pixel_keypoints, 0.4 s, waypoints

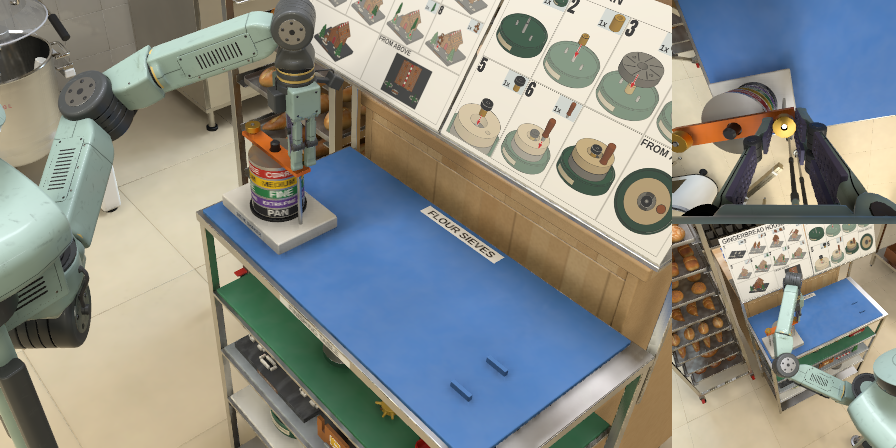R -67 -126 1377, 0 78 63, 46 56 -69, 27. Camera 962, 0 -78 -63

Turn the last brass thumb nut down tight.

R460304500464389493459398506
